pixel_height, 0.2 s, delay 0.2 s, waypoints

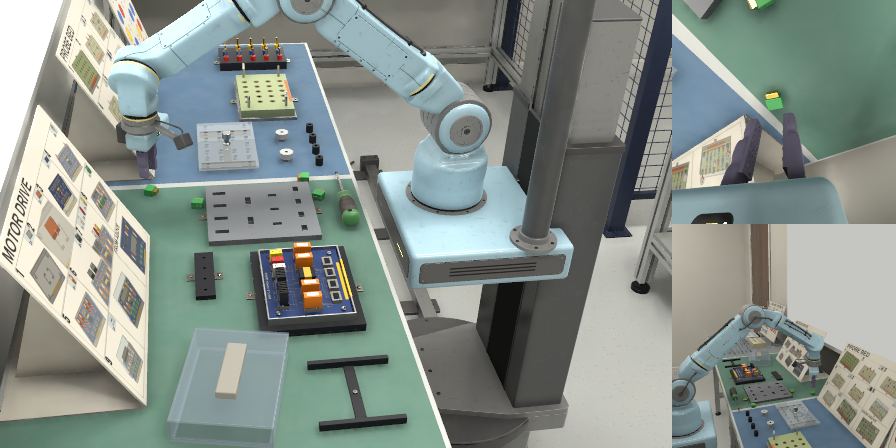R -328 794 1391, 0 100 0, -23 0 -97, 26. Base. Camera 852, 2 54 84, 100 -4 0

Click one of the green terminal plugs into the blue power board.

R144172053500500500500 B500500500
